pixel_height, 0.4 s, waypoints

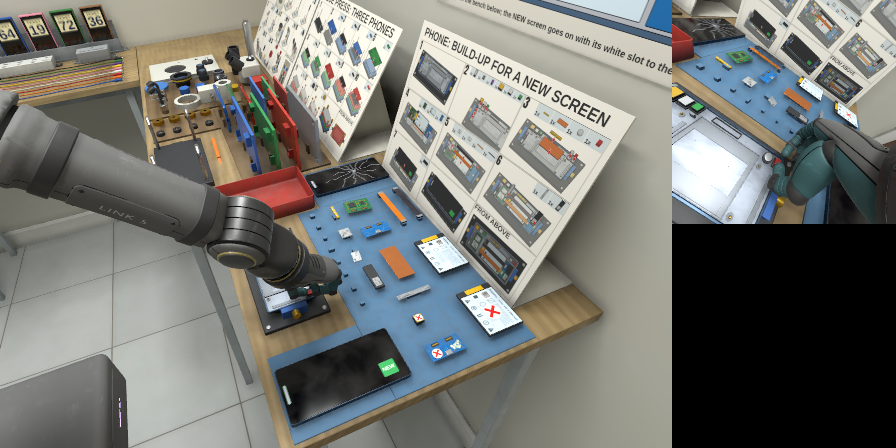R -62 485 388, -23 96 14, 93 17 31, 4, tips 14 28 91, 15 52 92, 5 37 62. Base. Camera 508, -3 66 75, 100 5 0

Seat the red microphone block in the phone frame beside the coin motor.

R310292026499500498501t500499500i500501500m500500500 B500500500
